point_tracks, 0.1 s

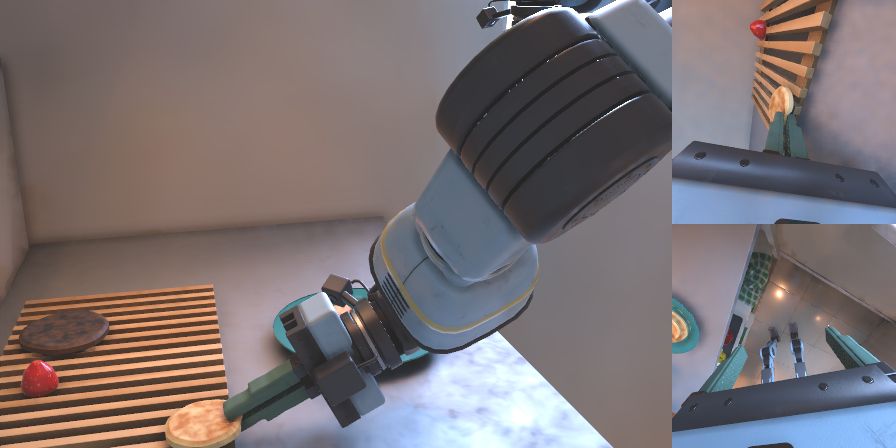R 284 -166 1064, 1 95 31, 60 -26 76, 110. L -87 172 656, -87 49 -5, 44 82 37, 4. Base. Camera 1204, -1 -95 -31
0: (533.0, 27.1, 1.026)
1: (508.4, 117.1, 1.015)
2: (543.0, 105.2, 1.114)
10: (353.9, 345.5, 0.662)
11: (246.4, 420.7, 0.660)
12: (233.3, 401.4, 0.651)
base: (0.000, 0.000, 0.000)

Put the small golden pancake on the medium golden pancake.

0: (533.1, 27.0, 1.026)
1: (508.5, 117.0, 1.015)
2: (543.1, 105.0, 1.114)
10: (348.5, 322.4, 0.653)
11: (240.2, 399.5, 0.652)
12: (225.6, 377.8, 0.642)
